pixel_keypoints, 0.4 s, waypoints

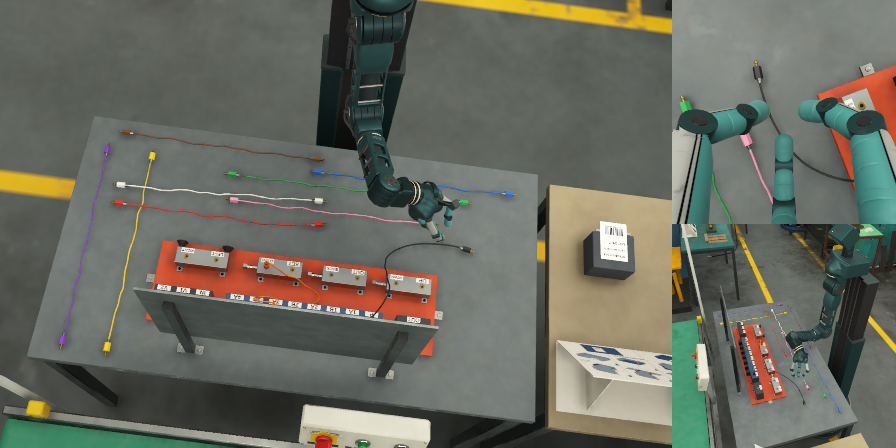R 271 11 1941, 43 59 68, -78 62 -3, 31, tips 0 -24 152, 21 12 152, -20 12 152. Base. Camera 1927, 6 -38 -92

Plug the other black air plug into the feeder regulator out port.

R584455524615486514596500526t500500500i500500500m500500500 B500500500
